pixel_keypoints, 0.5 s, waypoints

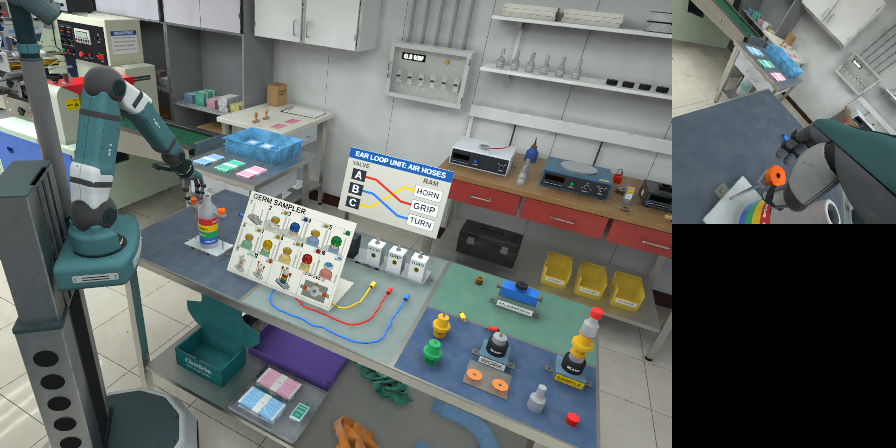R -538 -100 1688, -8 88 47, 34 -42 84, 41, tips 15 19 124, 24 75 125, 6 75 125. Base. Camera 1786, 9 -88 -47

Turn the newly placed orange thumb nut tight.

R357413510355461513363453507t500502499i501501500m500500500 B500500500
